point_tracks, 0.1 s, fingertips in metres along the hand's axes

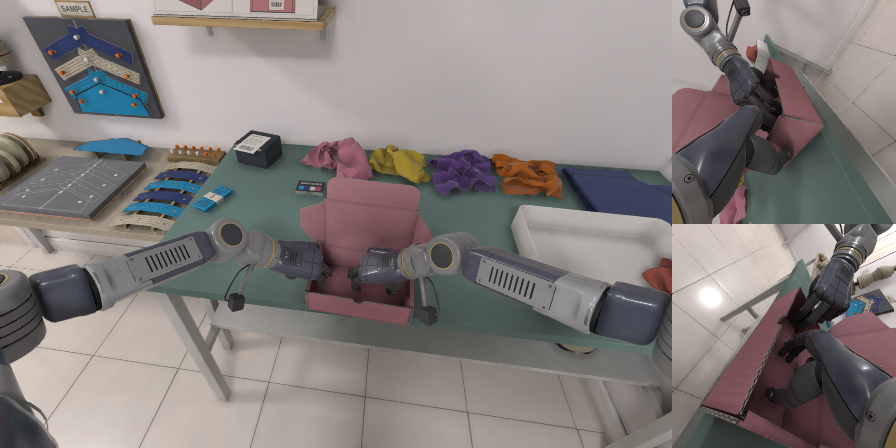R 85 138 739, 2 45 89, -98 -15 10, 52, tips 19 13 125, 25 81 126, 6 78 125, -10 40 66, -21 39 59. L -49 119 746, 21 35 91, -97 -2 23, 3, tips 16 -39 123, 25 -56 125, 7 -57 124, -10 -43 56, -22 -41 51. Base. Head 8 42. Camera 1421, 0 -74 -67
0: (378.3, 267.1, 0.632)
1: (389.3, 287.5, 0.735)
2: (357.1, 282.3, 0.742)
3 thumb: (0.019, 0.013, 0.125)
4 index: (0.025, 0.081, 0.126)
5 middle: (0.006, 0.078, 0.125)
6 ring: (-0.010, 0.040, 0.066)
7 little: (-0.021, 0.039, 0.059)
10: (296.7, 263.0, 0.636)
11: (308.5, 275.4, 0.749)
12: (318.3, 276.0, 0.743)
13 thumb: (0.016, -0.039, 0.123)
14 index: (0.025, -0.056, 0.125)
15 middle: (0.007, -0.057, 0.124)
16 ring: (-0.010, -0.043, 0.056)
17 little: (-0.022, -0.041, 0.051)
base: (0.000, 0.000, 0.000)
head: (0.140, 0.732)

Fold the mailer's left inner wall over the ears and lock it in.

0: (380.2, 254.0, 0.604)
1: (388.8, 275.8, 0.709)
2: (360.7, 271.3, 0.715)
3 thumb: (0.016, 0.021, 0.124)
4 index: (0.024, 0.072, 0.126)
5 middle: (0.006, 0.073, 0.125)
10: (303.9, 266.6, 0.640)
11: (309.9, 278.2, 0.754)
12: (318.4, 279.3, 0.751)
13 thumb: (0.018, -0.068, 0.108)
14 index: (0.020, -0.042, 0.119)
15 middle: (0.005, -0.038, 0.113)
head: (0.139, 0.731)
